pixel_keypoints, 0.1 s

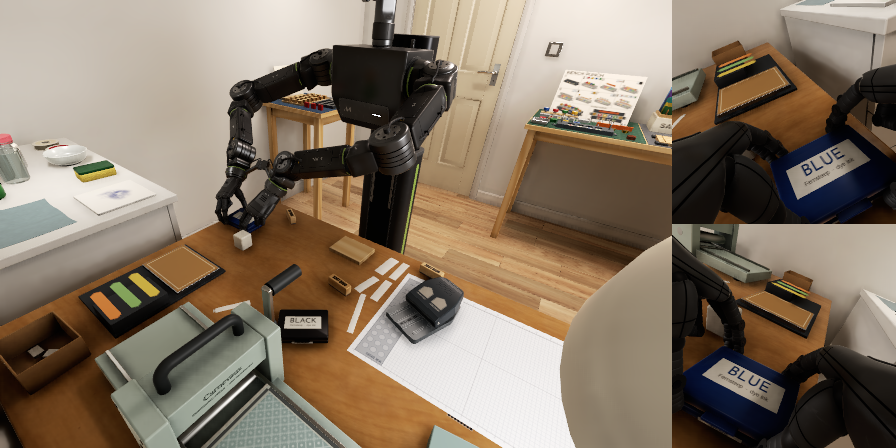R -304 -25 974, 22 93 28, -57 36 -74, 68, tips 14 1 105, 19 82 106, 5 81 106, -9 36 47, -18 35 43. L -241 -4 933, -30 64 70, 55 -49 68, 68, tips 13 3 105, 19 -78 105, 4 -78 105, -8 -36 47, -18 -35 43. Base. Camera 520, 4 -85 -53

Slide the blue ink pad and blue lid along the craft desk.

R388429500413478503388494496t500499500i500502500m500501500r500499500l500500500 L424453504430486505405509496t500500500i500498500m500498500r500500500l500500500 B500500500
